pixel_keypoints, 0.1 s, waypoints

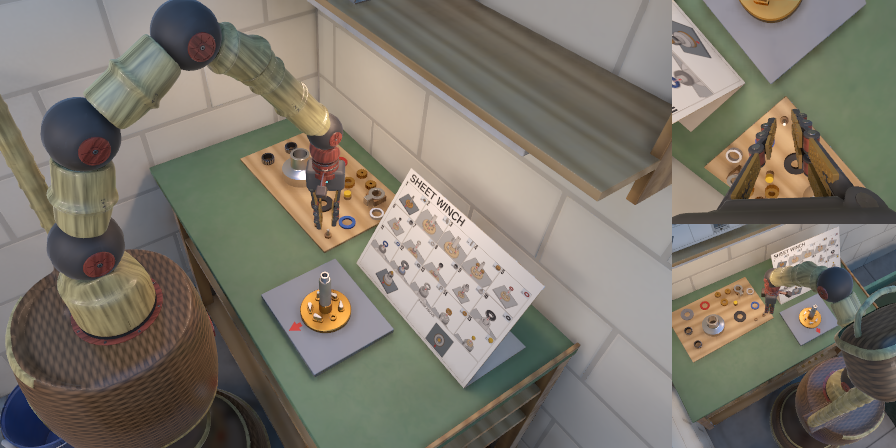R -24 -14 1399, 0 70 72, -100 -4 5, 24. Base. Camera 1104, 0 -69 -72

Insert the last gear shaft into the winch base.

R490443522499493521482492521 B500500500
